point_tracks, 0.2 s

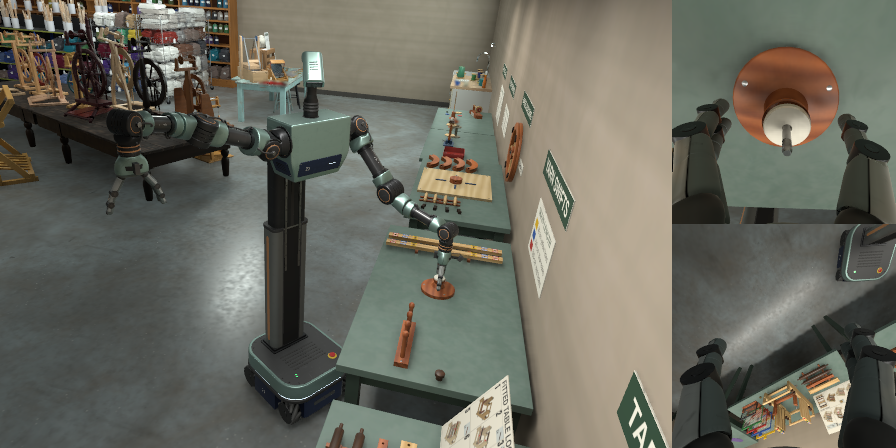R -574 -59 1377, -5 90 44, 75 -25 62, 126, tips 0 -75 146, 12 74 147, -12 74 147. L 459 242 2115, -5 90 44, -25 41 -88, 123, tips 0 71 147, 12 -68 148, -12 -69 148. Base. Camera 1170, 5 -90 -43
0: (130.0, 162.6, 1.325)
1: (109.2, 208.4, 1.332)
2: (160.1, 196.8, 1.422)
3: (0.000, -0.075, 0.146)
4: (0.012, 0.074, 0.147)
5: (-0.012, 0.074, 0.147)
10: (442.9, 254.2, 2.063)
11: (437.7, 286.3, 2.052)
12: (439.8, 269.8, 2.177)
13: (0.000, 0.071, 0.147)
14: (0.012, -0.068, 0.148)
15: (-0.012, -0.069, 0.148)
base: (0.000, 0.000, 0.000)

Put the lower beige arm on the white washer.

0: (129.5, 162.6, 1.326)
1: (108.7, 208.3, 1.333)
2: (159.7, 196.8, 1.423)
10: (442.8, 254.0, 2.062)
11: (437.5, 286.3, 2.050)
12: (439.7, 269.5, 2.178)
13: (0.000, 0.075, 0.146)
14: (0.012, -0.074, 0.147)
15: (-0.012, -0.074, 0.147)
